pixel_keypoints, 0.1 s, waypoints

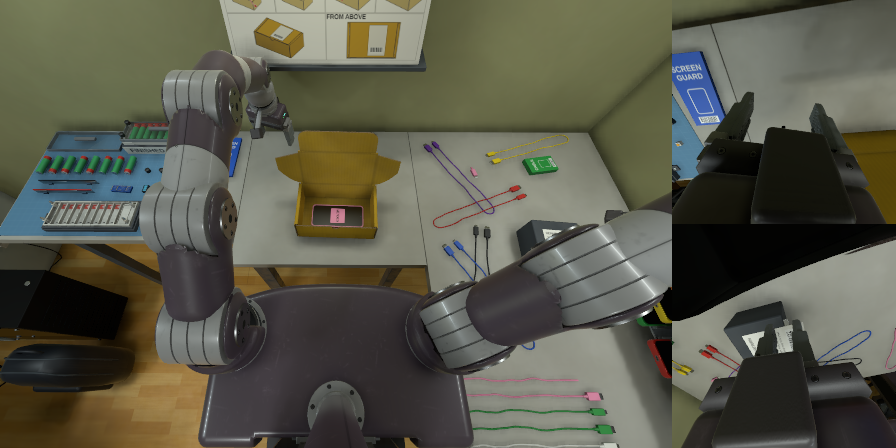R 619 74 651, 0 46 89, -16 88 -45, 25. L -176 -259 834, 3 31 95, 95 29 -12, 82. Base. Head 0 63. Camera 1538, 0 -45 -89

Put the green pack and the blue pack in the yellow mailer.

R821511490765531491772559491 L425328496454377495419363497 B500500500 E501499
